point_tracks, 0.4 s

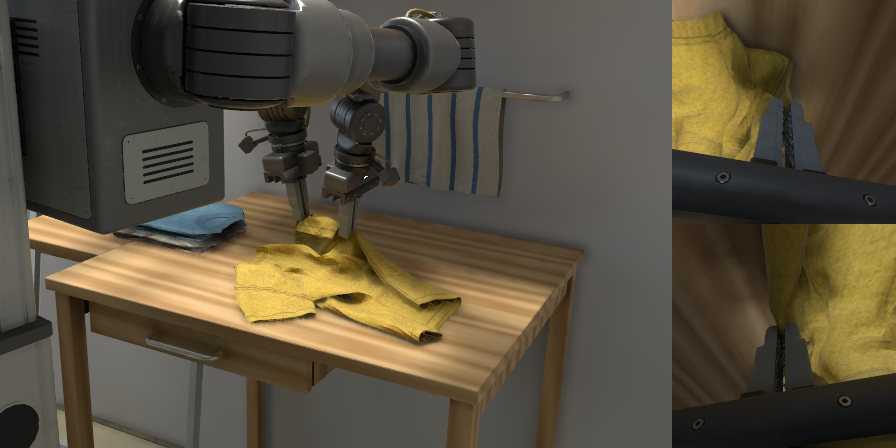R 19 9 1455, -8 88 46, -56 34 -75, 4. L -64 -21 1525, 15 94 31, 56 -34 75, 5. Base. Camera 524, 3 -95 -31
0: (352.4, 164.8, 1.400)
1: (350.0, 225.6, 1.464)
2: (342.3, 230.4, 1.446)
10: (288.9, 147.8, 1.487)
11: (303.8, 209.1, 1.534)
12: (295.7, 213.6, 1.516)
base: (0.000, 0.000, 0.000)

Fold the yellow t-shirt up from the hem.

0: (340.7, 169.5, 1.370)
1: (343.6, 227.0, 1.445)
2: (335.2, 233.9, 1.426)
10: (276.0, 152.9, 1.454)
11: (296.5, 211.4, 1.511)
12: (287.9, 217.8, 1.492)
